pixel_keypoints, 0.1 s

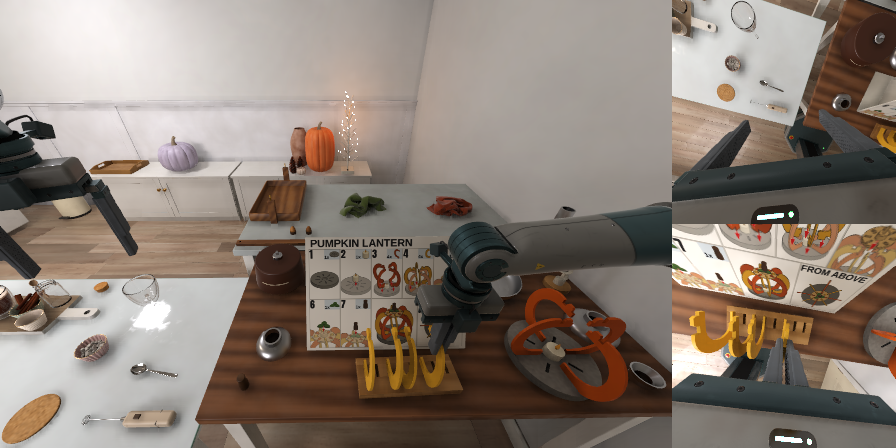R 211 254 495, 0 83 56, 100 -3 3, 5. L -443 59 417, 0 82 57, 91 -23 34, 128. Base. Camera 635, 0 -83 -56

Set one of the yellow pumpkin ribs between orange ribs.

R617624492596679494605678494 L199458500 B500500500
